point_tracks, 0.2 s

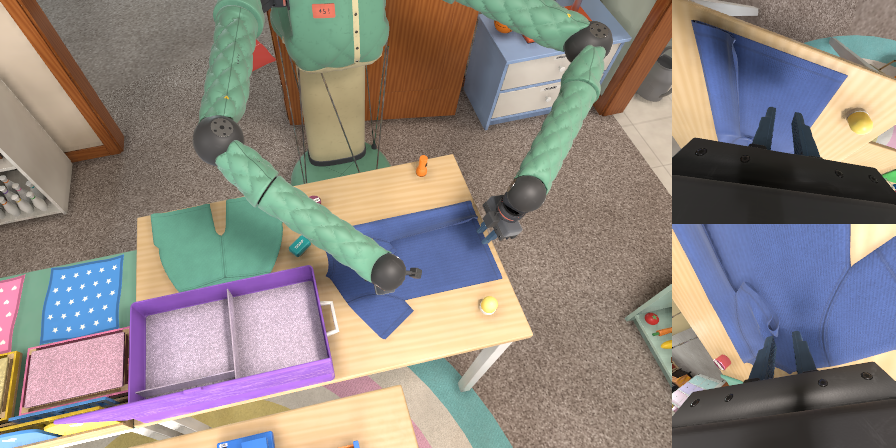R 114 135 1311, -4 10 99, 20 98 -10, 24. L 414 31 1304, -22 50 84, 27 86 -44, 24. Base. Camera 2048, -5 -52 -85
0: (381.3, 271.1, 1.192)
1: (373.9, 263.5, 1.313)
2: (377.1, 279.0, 1.309)
10: (506.1, 211.7, 1.204)
11: (486.5, 241.0, 1.294)
12: (480.0, 227.3, 1.314)
base: (0.000, 0.000, 0.000)

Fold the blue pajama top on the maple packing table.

0: (381.3, 271.2, 1.192)
1: (373.9, 263.6, 1.313)
2: (377.1, 279.0, 1.309)
10: (507.8, 214.0, 1.188)
11: (490.2, 243.4, 1.280)
12: (483.8, 229.6, 1.300)
